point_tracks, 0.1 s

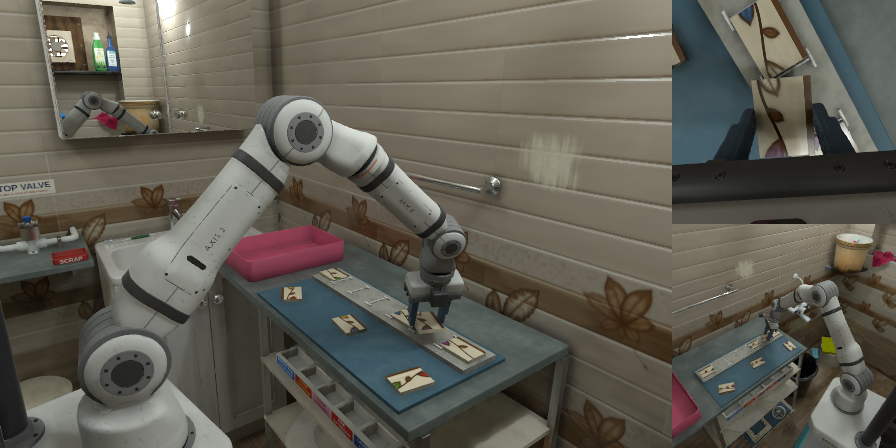R 199 207 1009, -4 82 57, 99 -5 14, 55. Camera 560, -1 -96 -28
0: (434.2, 276.0, 0.941)
1: (408.9, 318.5, 1.004)
2: (441.9, 315.8, 1.014)

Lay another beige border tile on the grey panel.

0: (442.0, 276.2, 0.949)
1: (416.3, 319.9, 1.006)
2: (443.3, 315.0, 1.026)
